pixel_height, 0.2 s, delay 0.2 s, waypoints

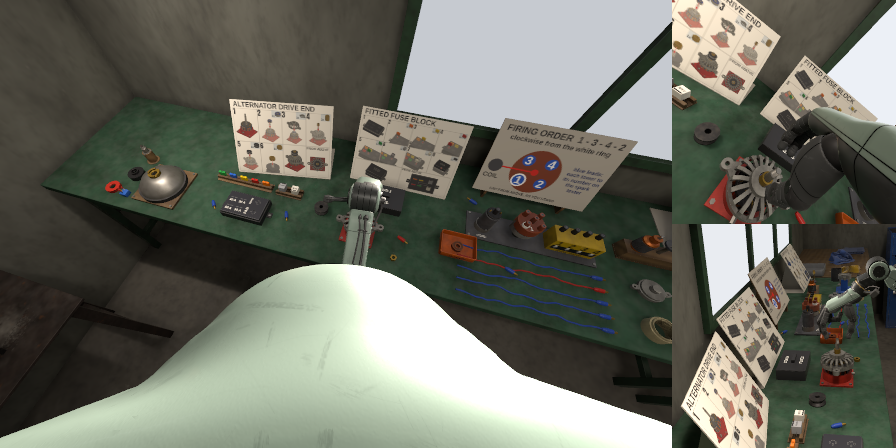R 84 735 494, 1 100 3, 27 -3 96, 56, tips 20 17 149, 31 93 150, 8 93 150, -13 49 78. Camera 918, 0 87 50, 100 0 0

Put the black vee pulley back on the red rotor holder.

R340191197499501500529t500486500i500514500m500514500r500500501
